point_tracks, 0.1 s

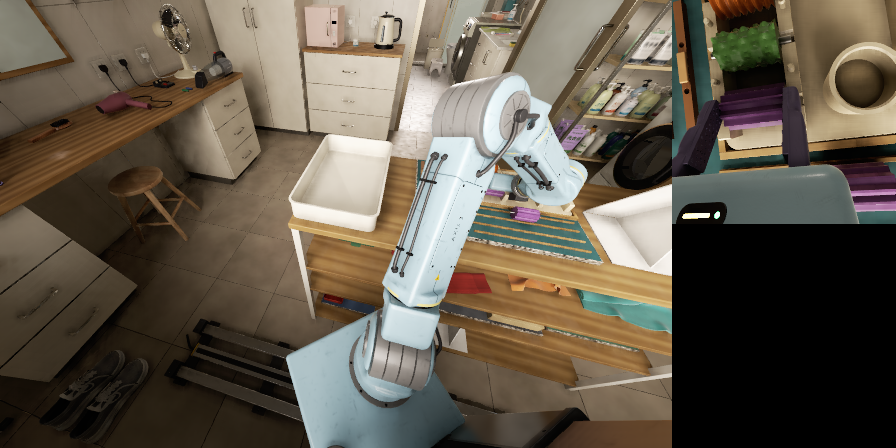R 514 -114 677, 19 -12 97, 97 19 -17, 55. Base. Camera 494, 0 -66 -75
0: (531.6, 183.3, 0.560)
1: (491.8, 183.3, 0.683)
2: (519.0, 187.2, 0.670)
base: (0.000, 0.000, 0.000)

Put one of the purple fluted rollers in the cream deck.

0: (531.2, 183.4, 0.560)
1: (489.7, 183.1, 0.684)
2: (521.0, 187.7, 0.669)
